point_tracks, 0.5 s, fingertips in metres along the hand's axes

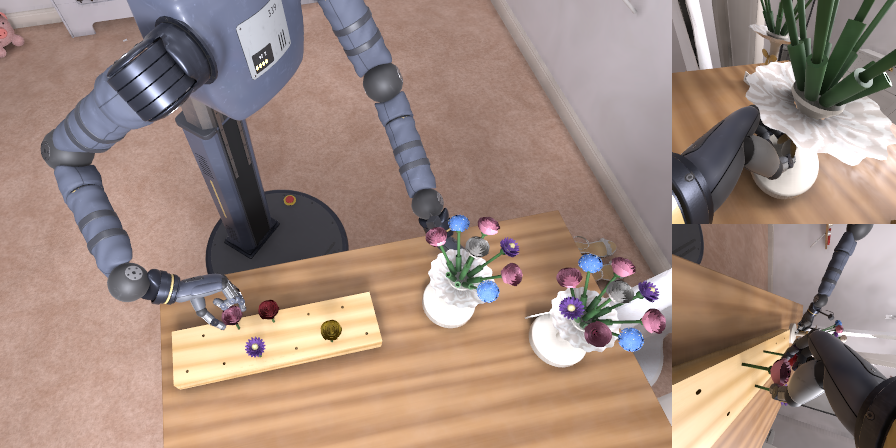R -222 193 1012, 52 77 36, 69 -63 35, 25, tips 15 18 124, 15 73 126, 6 44 74, -10 40 66, -21 39 60. L 274 166 1117, -19 96 19, -96 -22 14, 9, tips 14 -29 124, 16 -60 125, 7 -46 62, -10 -43 56, -22 -42 51. Base. Camera 1095, -1 -50 -86
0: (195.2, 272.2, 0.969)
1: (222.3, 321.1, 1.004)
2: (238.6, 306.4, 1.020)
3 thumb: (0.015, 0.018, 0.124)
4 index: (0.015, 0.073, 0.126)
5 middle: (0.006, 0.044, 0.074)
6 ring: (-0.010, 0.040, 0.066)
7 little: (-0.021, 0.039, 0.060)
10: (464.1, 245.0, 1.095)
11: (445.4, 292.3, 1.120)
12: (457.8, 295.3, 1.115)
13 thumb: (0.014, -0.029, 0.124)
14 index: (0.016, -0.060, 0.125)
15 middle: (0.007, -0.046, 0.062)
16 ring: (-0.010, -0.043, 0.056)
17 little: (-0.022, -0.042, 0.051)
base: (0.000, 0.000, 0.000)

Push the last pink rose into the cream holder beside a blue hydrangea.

0: (185.9, 256.5, 0.905)
1: (218.9, 306.2, 0.944)
2: (229.6, 296.6, 0.953)
3 thumb: (0.016, 0.029, 0.123)
4 index: (0.016, 0.062, 0.123)
5 middle: (0.006, 0.044, 0.069)
6 ring: (-0.009, 0.040, 0.061)
7 little: (-0.020, 0.040, 0.055)
10: (464.3, 244.7, 1.094)
11: (447.4, 292.4, 1.118)
12: (455.9, 294.5, 1.115)
13 thumb: (0.019, -0.048, 0.117)
14 index: (0.019, -0.041, 0.118)
16 ring: (-0.011, -0.043, 0.055)
17 little: (-0.021, -0.041, 0.052)
